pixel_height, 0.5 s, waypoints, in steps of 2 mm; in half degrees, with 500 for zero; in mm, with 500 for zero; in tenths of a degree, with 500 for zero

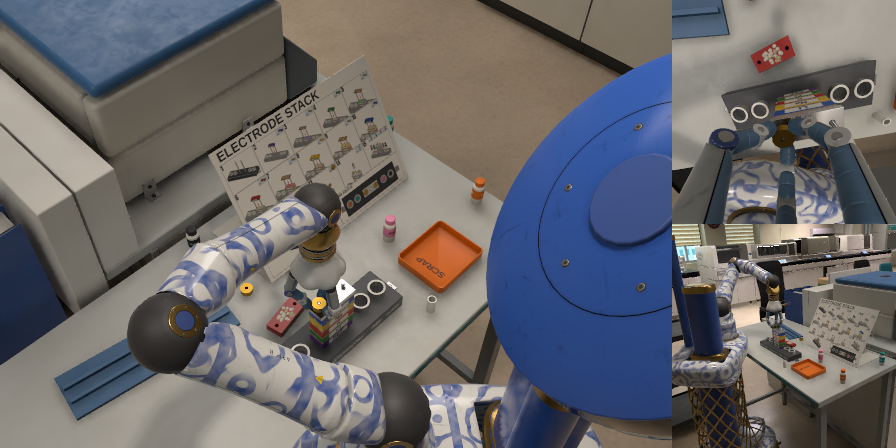R -27 1107 747, 0 100 0, 100 0 4, 21, tips 0 -18 147, 17 4 147, -14 13 146. Base. Camera 2111, 0 77 64, 100 0 0

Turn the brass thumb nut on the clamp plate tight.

R318301502500555500484t500507497i488504496m505485494 B500500500
